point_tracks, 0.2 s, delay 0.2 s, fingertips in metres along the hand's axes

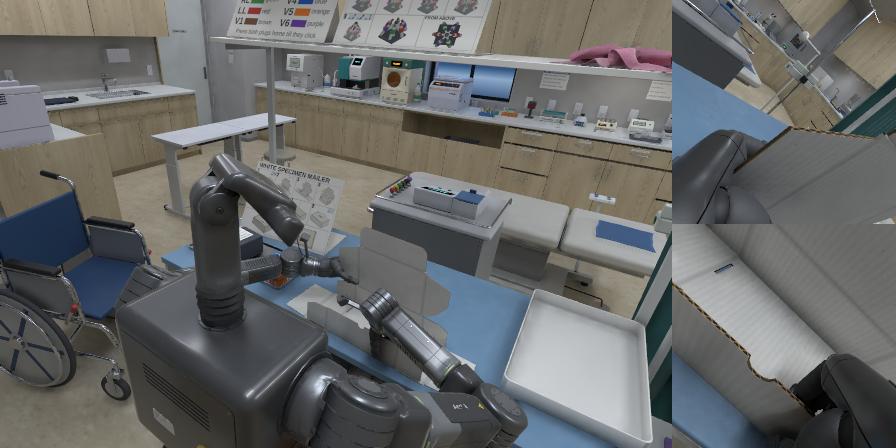R 110 343 1044, -13 93 33, 47 -24 85, 0, tips 16 36 123, 22 49 124, 4 47 123, -11 45 120, -28 49 110. L 77 158 1172, 76 43 -48, -63 31 -71, 50, tips 15 -14 125, 21 -79 125, 4 -79 126, -12 -80 122, -27 -81 110. Base. Camera 788, 4 -89 -45
0: (383.7, 312.7, 1.004)
1: (374.8, 353.0, 1.036)
2: (377.6, 349.2, 1.053)
3 thumb: (0.016, 0.036, 0.123)
4 index: (0.022, 0.049, 0.124)
5 middle: (0.004, 0.047, 0.123)
6 ring: (-0.011, 0.045, 0.120)
7 little: (-0.028, 0.049, 0.110)
10: (330.4, 256.7, 1.230)
11: (353.7, 280.3, 1.147)
12: (367.3, 270.8, 1.197)
13 thumb: (0.015, -0.014, 0.125)
14 index: (0.021, -0.079, 0.125)
15 middle: (0.004, -0.079, 0.126)
16 ring: (-0.012, -0.080, 0.122)
17 little: (-0.027, -0.081, 0.110)
base: (0.000, 0.000, 0.000)

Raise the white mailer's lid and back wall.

0: (384.5, 313.6, 1.014)
1: (374.5, 354.7, 1.039)
2: (377.3, 351.2, 1.056)
3 thumb: (0.020, 0.069, 0.106)
4 index: (0.019, 0.032, 0.116)
5 middle: (0.005, 0.042, 0.120)
6 ring: (-0.012, 0.045, 0.119)
10: (338.3, 250.4, 1.292)
11: (360.5, 271.3, 1.204)
12: (372.6, 266.2, 1.260)
17 little: (-0.028, -0.080, 0.110)
